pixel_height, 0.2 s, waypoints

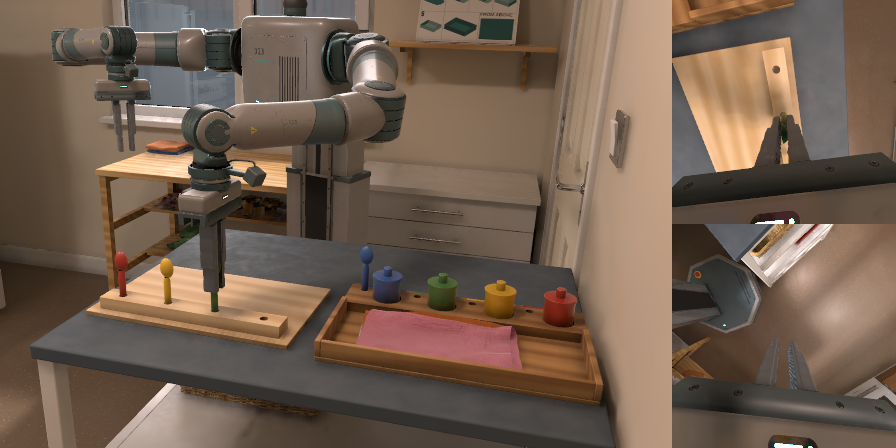R -528 317 1600, 0 100 -1, -89 0 -46, 16. L -193 422 979, 0 100 0, -30 0 -95, 11. Base. Camera 505, 1 30 95, 100 -3 0

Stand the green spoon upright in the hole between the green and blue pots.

R125145188500500500500 L214269107500500500498 B500500500
